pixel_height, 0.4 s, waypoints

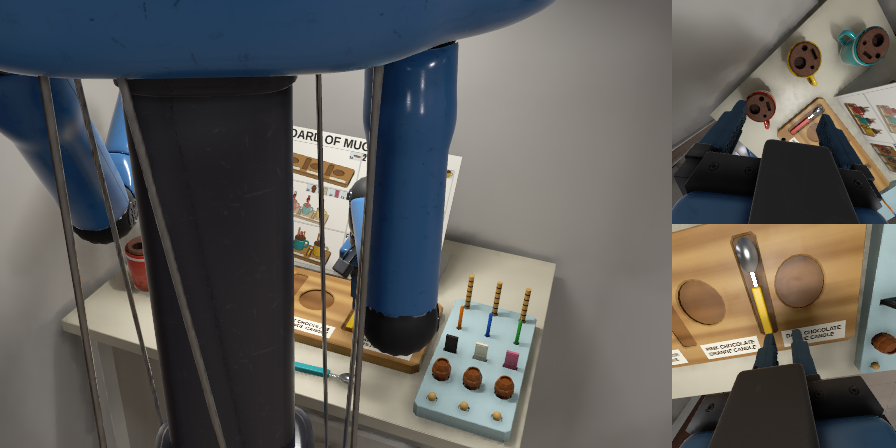R 75 755 994, 1 100 3, 93 0 -37, 22. L -333 584 1209, -7 97 25, 96 0 29, 94. Base. Camera 843, 1 51 86, 100 -3 0

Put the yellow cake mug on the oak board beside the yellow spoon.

R365302088500500500500 L158163258500500500500 B500500500
